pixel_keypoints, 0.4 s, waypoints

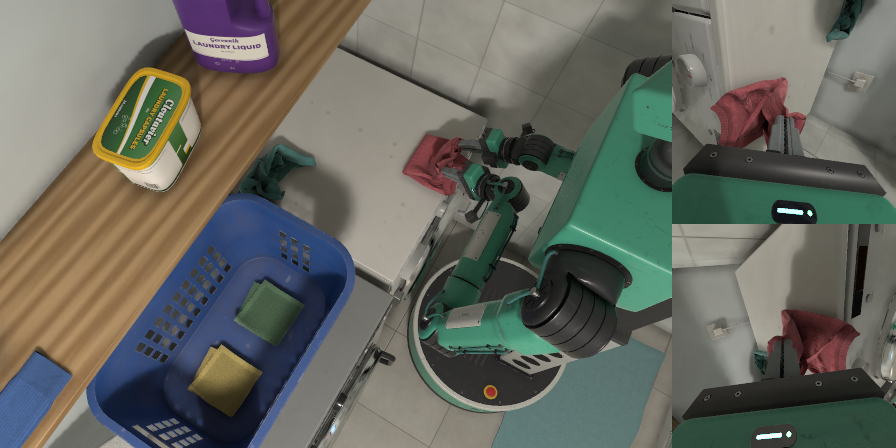R 357 -219 1482, -71 -19 68, 49 56 67, 2. L 303 -141 1454, -61 -34 72, -48 -56 -67, 2. Base. Camera 1403, -2 -36 -93

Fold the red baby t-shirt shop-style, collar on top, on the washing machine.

R669401517628386512631397516 L647452517611427512614436516 B500500500
